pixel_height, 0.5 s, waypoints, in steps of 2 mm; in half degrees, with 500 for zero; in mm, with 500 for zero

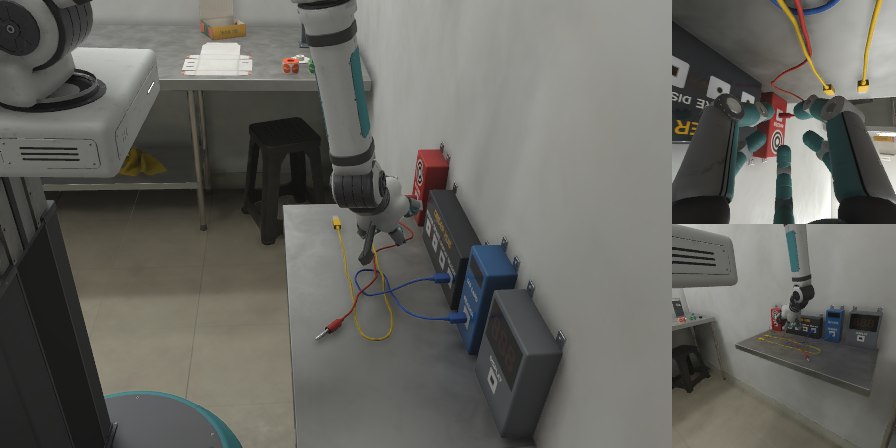R 131 609 952, 31 65 69, -41 -56 72, 45, tips 0 -31 146, 29 -10 147, 18 25 147, -18 24 147, -29 -9 147. Camera 1511, 2 55 83, 100 -4 0

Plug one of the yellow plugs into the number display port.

R367193442499441507501i500499500m499499500r501499500l500500500
